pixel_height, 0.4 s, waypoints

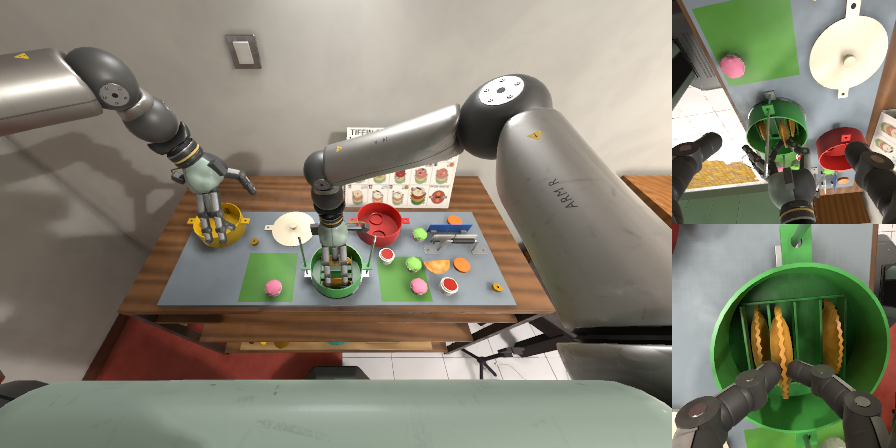R 2 594 345, 9 99 -10, 0 -11 -99, 4, tips 0 -11 145, 23 91 138, 0 10 147, -23 93 137. L -234 418 378, 37 93 -4, 24 -6 97, 95, tips 0 57 145, 23 -102 130, 0 -56 146, -23 -102 129. Base. Head 0 52. Camera 700, 0 79 61, 100 0 0

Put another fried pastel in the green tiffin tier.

R335254103499501500496t500502500i500503498m500497499r500505496 L240206282500500500501t500500500i500500500m500500500r500500500 B500500500 E501500
